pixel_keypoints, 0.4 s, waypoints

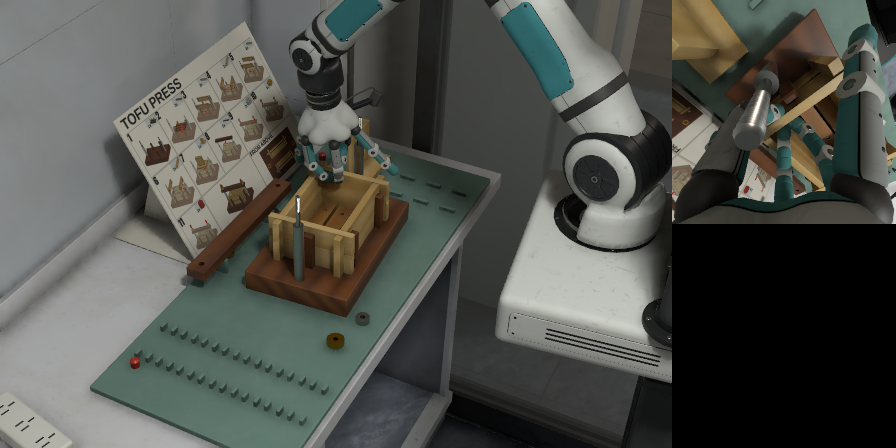R 1 -92 1864, 13 78 61, -43 60 -68, 7, tips 0 -13 146, 98 -32 141, 6 9 146, -7 9 146, -90 -29 145. Base. Camera 1960, 0 -79 -61

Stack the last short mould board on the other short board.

R490338500504415501495430499t500499500i499500501m502501500r499501499l499500499 B500500500
